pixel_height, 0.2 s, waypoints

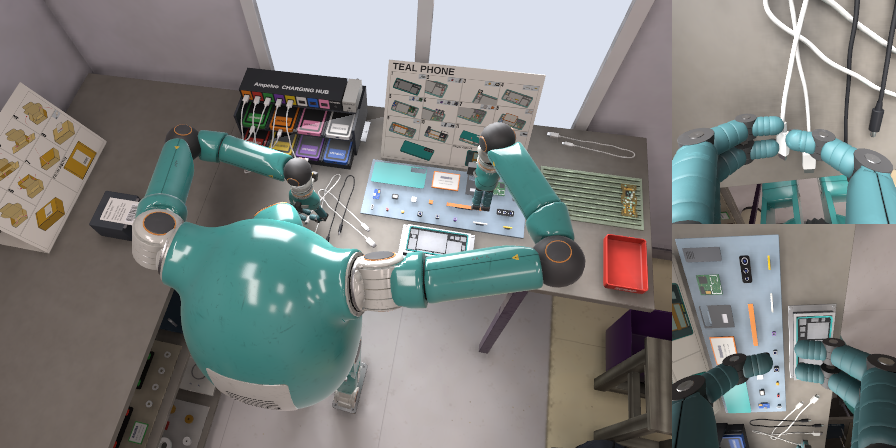R 256 1154 674, -1 100 -1, -21 -1 -98, 18, tips 0 -18 129, 12 17 130, -12 17 131. L -200 1326 729, -1 100 -3, 91 0 -41, 3, tips 0 10 128, 12 -8 130, -12 -11 131. Base. Camera 1348, -8 88 47, 100 9 0

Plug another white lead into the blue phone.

R479196193500500500501t500500500i500500500m500500500 L304218009499506500497t500490494i500509495m500510494 B500500500
